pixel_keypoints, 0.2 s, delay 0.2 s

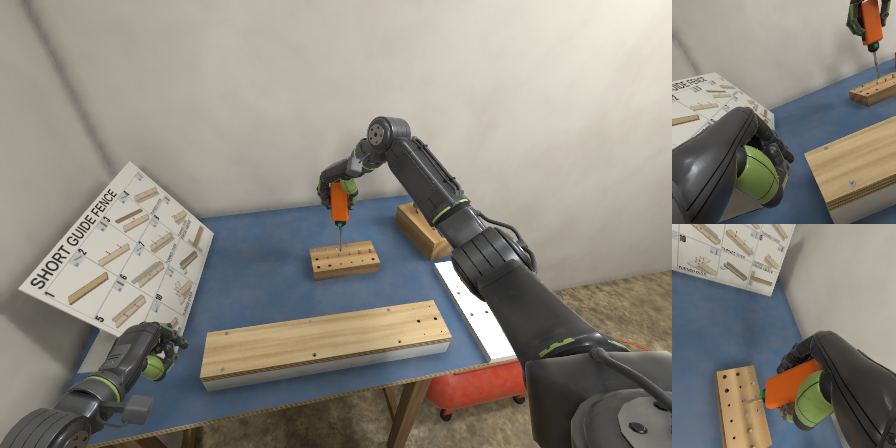R 1 -42 750, 0 78 63, -86 -32 39, 33, tips -4 20 122, 20 65 124, 5 71 125, -12 79 122, -28 68 109. L -286 225 581, 28 34 90, 16 91 -39, 0, tips 21 -44 80, 17 -48 124, 6 -44 75, -10 -40 66, -22 -38 59. Base. Camera 1448, 0 -78 -63

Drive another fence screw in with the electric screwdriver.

R499410482505479494491472486t513548480i500478491m499485495r500492499l500500500 L288681499345689499346672499t500500500i499500500m500501500r500500500l501500501 B500500500
